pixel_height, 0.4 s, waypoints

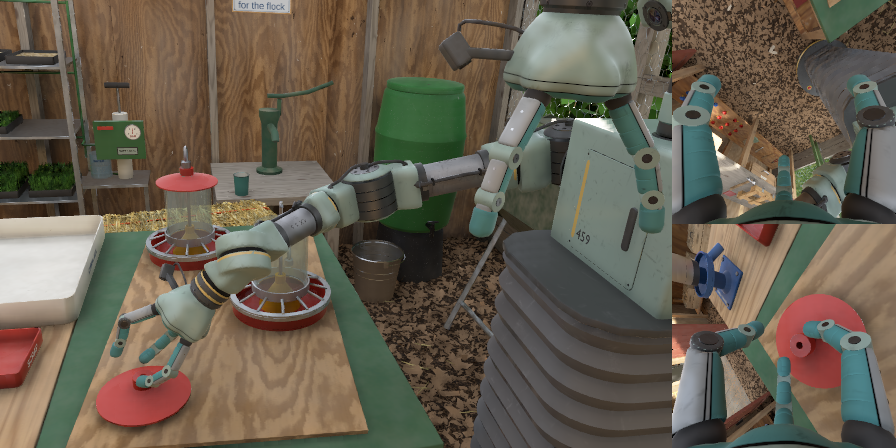R -285 534 718, -68 71 -17, 69 71 17, 52, tips 0 -34 146, 29 17 147, -29 17 147. L 183 149 442, 0 100 0, -15 0 99, 142, tips 0 82 147, 71 -41 147, -71 -41 147. Base. Camera 616, 2 37 93, 100 -5 0

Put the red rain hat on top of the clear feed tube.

R137370063500500500501t500500500i501501500m500501500 L543199467 B500500500
